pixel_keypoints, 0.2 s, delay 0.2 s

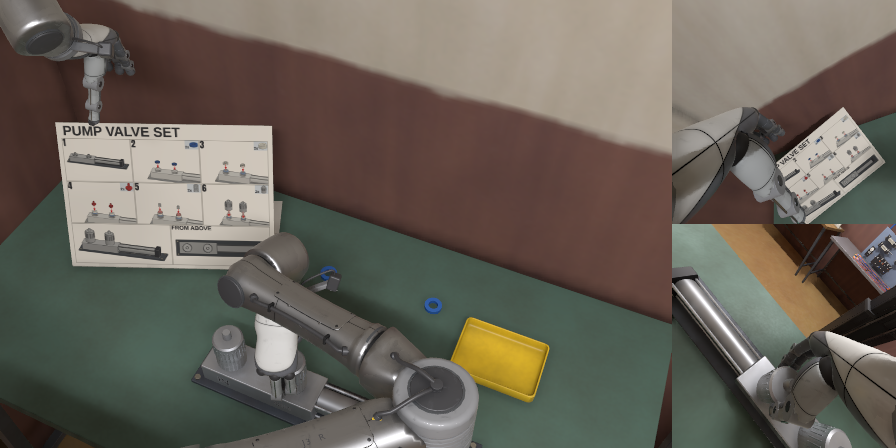R -78 241 1256, 3 41 91, -12 91 -40, 48, tips 13 19 134, 26 83 135, 7 84 135, -11 46 60. L -351 -207 1157, 1 65 76, -14 75 -64, 104, tips 9 10 133, 25 -112 135, 6 -113 135, -11 -113 131. Camera 1227, -1 -65 -76

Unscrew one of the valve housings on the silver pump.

R464676504444691494463728506t503544484i497476494m500476492r500500500 L257204500263341500289265500
